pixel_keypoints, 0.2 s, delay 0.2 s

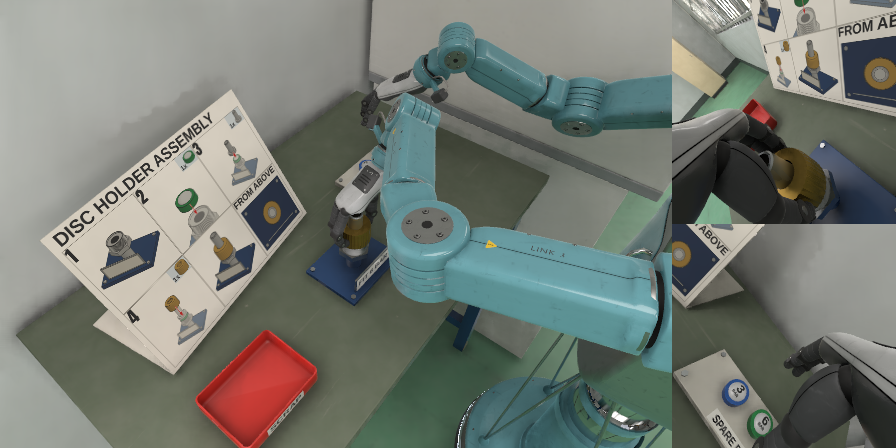R 118 -212 1026, 0 67 75, -91 -30 27, 96, tips 15 -12 123, 21 106 124, 4 106 125. L 34 8 858, 1 66 75, 75 -50 44, 52, tips 15 -12 124, 21 -80 126, 4 -78 126. Camera 1607, 0 -66 -75

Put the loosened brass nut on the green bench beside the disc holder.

R558279500 L520410464531477463505497474t502470494i500519496m500511497
